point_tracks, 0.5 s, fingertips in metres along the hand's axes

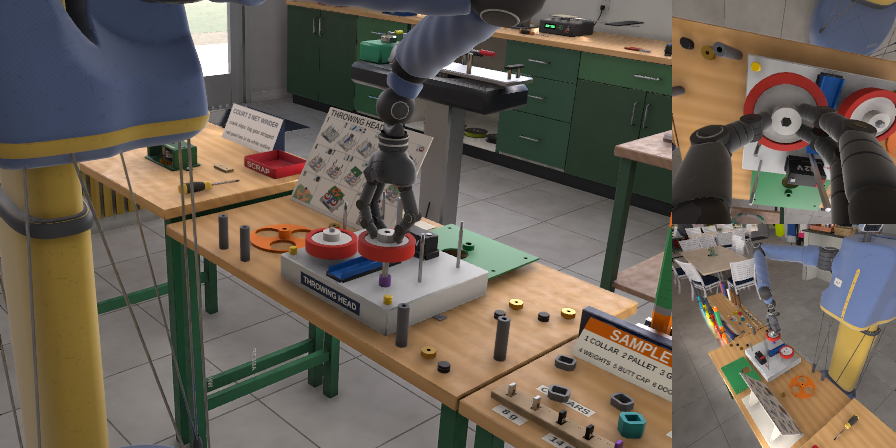R 109 14 1630, -3 93 36, -73 -27 63, 29, tips 0 -26 176, 15 26 177, -15 26 178. Base. Camera 1548, 3 -93 -36
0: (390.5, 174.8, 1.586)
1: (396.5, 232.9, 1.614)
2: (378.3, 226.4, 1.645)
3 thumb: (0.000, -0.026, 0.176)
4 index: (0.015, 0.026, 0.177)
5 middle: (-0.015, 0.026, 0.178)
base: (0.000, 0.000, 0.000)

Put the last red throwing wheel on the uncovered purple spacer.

0: (390.3, 179.3, 1.590)
1: (393.5, 236.1, 1.623)
2: (380.9, 231.6, 1.644)
3 thumb: (0.000, -0.003, 0.167)
4 index: (0.015, 0.008, 0.171)
5 middle: (-0.015, 0.007, 0.172)
